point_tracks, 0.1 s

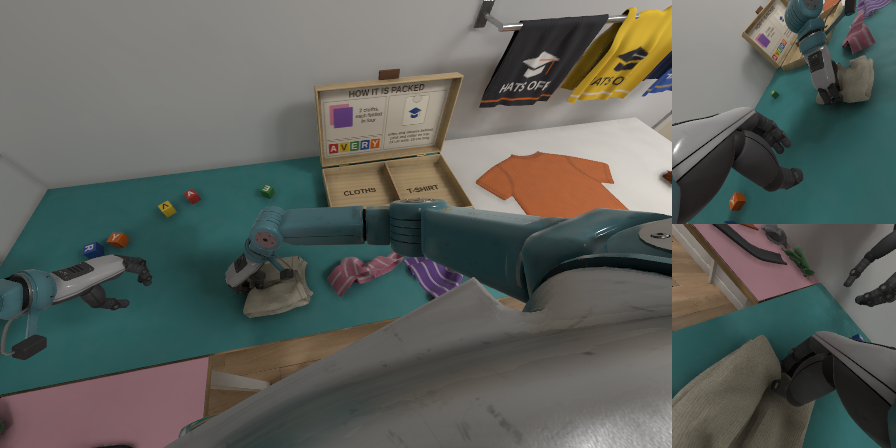R -208 160 647, 8 54 84, -94 32 -12, 2, tips 16 40 122, 22 56 124, 4 58 124. L -412 137 514, 0 56 83, -42 75 -51, 36, tips 15 -22 124, 21 -72 125, 4 -72 125. Base. Head -26 56. Camera 1424, 0 -56 -83
0: (234.5, 266.7, 0.547)
1: (257.9, 283.9, 0.649)
2: (249.5, 286.9, 0.646)
3: (0.016, 0.040, 0.122)
4: (0.022, 0.056, 0.124)
5: (0.004, 0.058, 0.124)
10: (83.8, 265.3, 0.415)
11: (120.8, 302.5, 0.500)
12: (143.4, 278.3, 0.528)
13: (0.015, -0.022, 0.124)
14: (0.021, -0.072, 0.125)
15: (0.004, -0.072, 0.125)
base: (0.000, 0.000, 0.000)
head: (-0.460, 0.972)

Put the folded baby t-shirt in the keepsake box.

0: (235.6, 264.0, 0.541)
1: (258.4, 282.0, 0.642)
2: (250.5, 284.7, 0.640)
3: (0.017, 0.053, 0.117)
4: (0.021, 0.045, 0.120)
5: (0.004, 0.054, 0.122)
10: (83.9, 265.1, 0.415)
11: (120.8, 302.5, 0.500)
12: (143.4, 278.2, 0.528)
13: (0.015, -0.021, 0.124)
head: (-0.458, 0.973)
